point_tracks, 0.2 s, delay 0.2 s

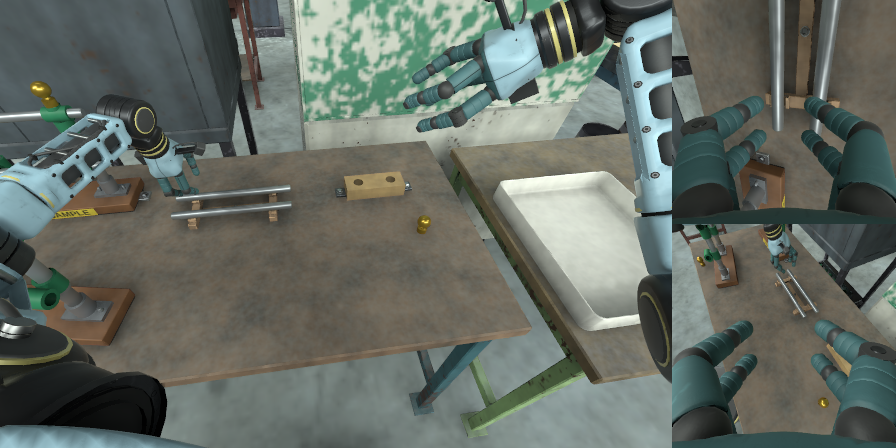R 120 -169 429, -76 21 61, 30 -72 63, 55, tips 19 -35 131, 19 36 131, -19 35 131, -19 -35 131. L -355 -101 752, 3 38 92, 13 91 -39, 35, tips 18 26 131, 19 -26 131, -19 -26 131, -19 26 131. Base. Camera 609, 0 -66 -75
0: (523.1, 50.0, 0.356)
1: (420.0, 111.9, 0.406)
2: (426.8, 86.1, 0.453)
3: (0.019, -0.035, 0.131)
4: (0.019, 0.036, 0.131)
5: (-0.019, 0.035, 0.131)
6: (-0.019, -0.035, 0.131)
10: (158.5, 150.6, 0.642)
11: (185.5, 190.8, 0.742)
12: (186.6, 170.7, 0.763)
13: (0.018, 0.026, 0.131)
14: (0.019, -0.026, 0.131)
15: (-0.019, -0.026, 0.131)
16: (-0.019, 0.026, 0.131)
base: (0.000, 0.000, 0.000)

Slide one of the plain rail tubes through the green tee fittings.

0: (523.4, 50.0, 0.356)
1: (420.2, 111.9, 0.405)
2: (426.9, 86.3, 0.452)
4: (0.019, 0.035, 0.131)
5: (-0.019, 0.036, 0.131)
6: (-0.019, -0.036, 0.131)
10: (161.7, 158.4, 0.668)
11: (183.8, 195.6, 0.769)
12: (185.1, 175.6, 0.790)
